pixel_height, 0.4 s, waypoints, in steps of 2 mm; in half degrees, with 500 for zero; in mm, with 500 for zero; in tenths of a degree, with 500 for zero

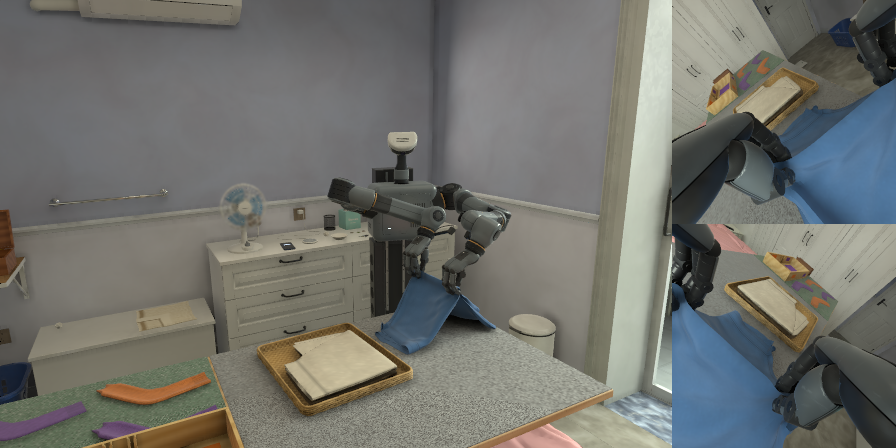R 281 550 1560, 3 100 -4, -81 0 -58, 0, tips 16 37 123, 24 51 125, 6 56 123, -13 48 121. L 366 549 1400, -2 100 5, 93 0 36, 0, tips 18 -42 121, 24 -58 126, 6 -56 125, -13 -47 119. Base. Camera 1541, -1 22 97, 100 3 0

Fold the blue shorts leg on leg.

R417271498500500500500t505532484i498476488m500496498r500499500 L452286499t503474487i498524490m500511494r500501500 B500500500
